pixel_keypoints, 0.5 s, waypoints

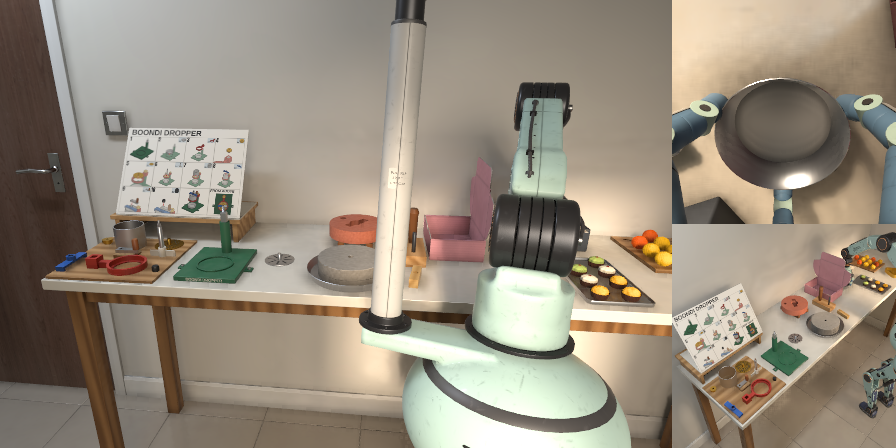R 541 73 1325, -1 95 31, -49 -28 83, 93, tips 0 -57 147, 47 26 147, -47 26 147. Base. Camera 525, 0 -95 -33

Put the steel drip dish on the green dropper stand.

R695448445703516450674501445t500507500i486493499m514493499
